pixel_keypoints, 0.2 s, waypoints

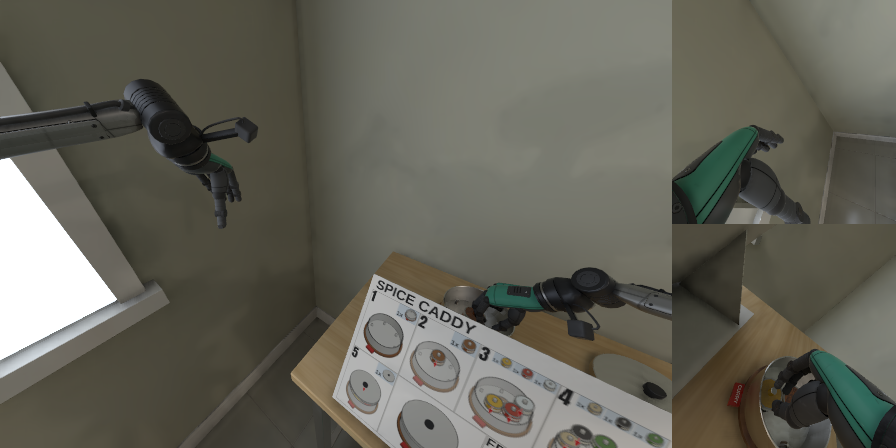R 379 246 553, -2 84 55, -77 -36 52, 13, tips 15 32 125, 24 60 125, 7 60 125, -10 41 61, -21 40 55. L -229 -34 481, 0 85 53, 15 52 -84, 96, tips 15 12 123, 21 -106 124, 4 -106 125, -13 -107 122, -28 -104 102. Base. Camera 1462, 0 -85 -53

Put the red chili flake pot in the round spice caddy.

R703606439686666440666648454t500501500i500501500m500501500r500499503l500499503 L377390498 B500500500
